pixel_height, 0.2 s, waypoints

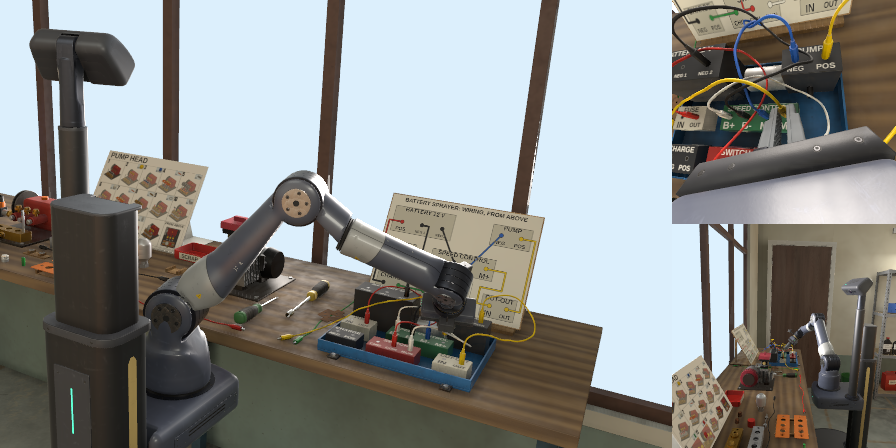R 287 589 1357, 14 71 69, 98 0 -20, 11. Base. Camera 674, 2 26 96, 100 -7 0

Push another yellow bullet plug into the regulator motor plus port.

R445326084500500500490 B500500500
